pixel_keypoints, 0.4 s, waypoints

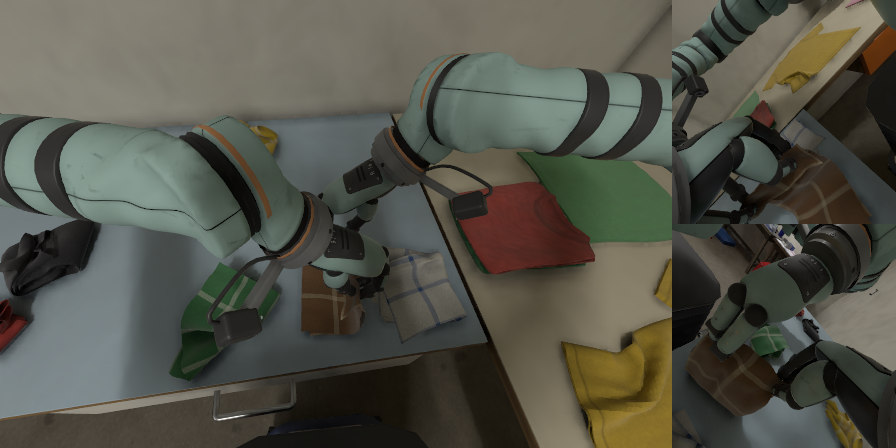R 10 13 371, -5 58 82, -99 9 -12, 0, tips 12 36 103, 17 48 105, 4 50 105. L 21 77 326, 0 58 82, -99 12 -9, 0, tips 14 -37 102, 19 -48 105, 4 -48 104. Base. Head -5 38. Camera 567, 2 -58 -82

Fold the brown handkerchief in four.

R533443596529526572513528571t505525485i499482491m500490495 L544537614524608581540605580t503476486i497519491m499508496 B500500499
